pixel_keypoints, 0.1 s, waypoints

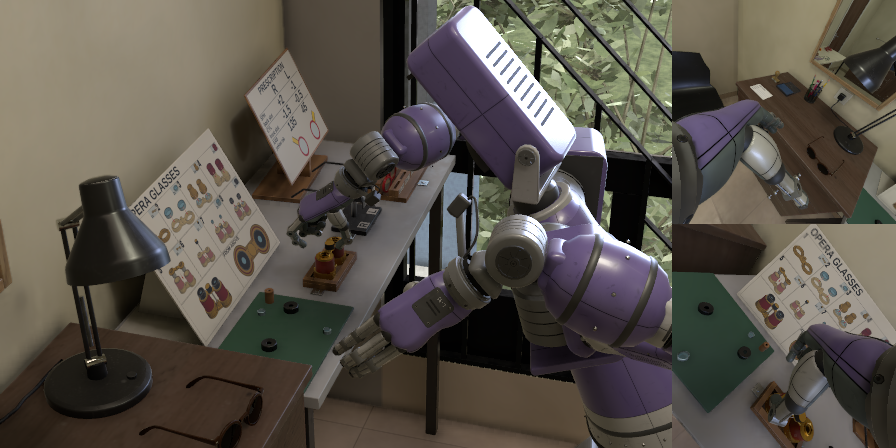R -30 43 2139, 3 80 60, -100 1 4, 36, tips 16 11 116, 16 80 113, 6 43 74, -10 40 66. L 51 129 1411, -38 29 88, 72 -51 48, 96, tips 15 12 123, 21 -106 124, 4 -106 125, -13 -107 122. Base. Camera 1169, -2 -88 -48

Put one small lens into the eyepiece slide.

R489507476495570486476575481t501514490i501490494m500500501r500499499 L582617500 B500500500
